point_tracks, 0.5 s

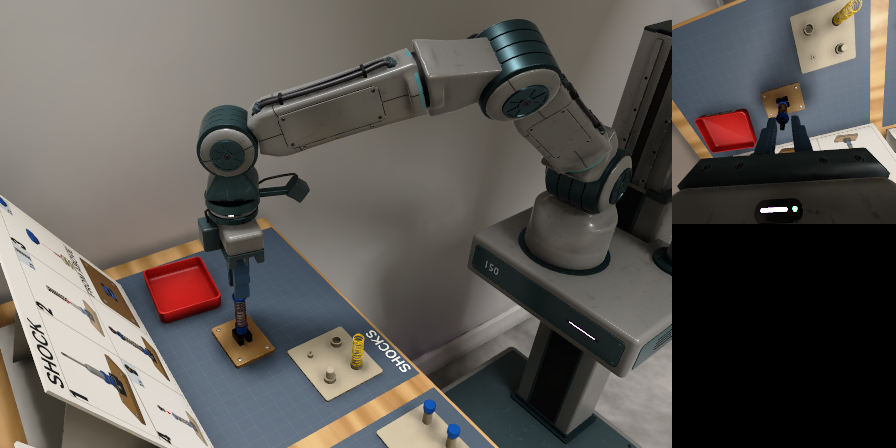R -138 84 832, -4 82 57, 40 53 -75, 21. Base. Camera 1517, 4 -82 -57
0: (232.6, 211.9, 0.764)
1: (233.9, 274.0, 0.847)
2: (241.7, 291.5, 0.817)
base: (0.000, 0.000, 0.000)

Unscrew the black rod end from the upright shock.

0: (232.8, 211.5, 0.765)
1: (236.0, 277.9, 0.841)
2: (239.8, 286.5, 0.826)
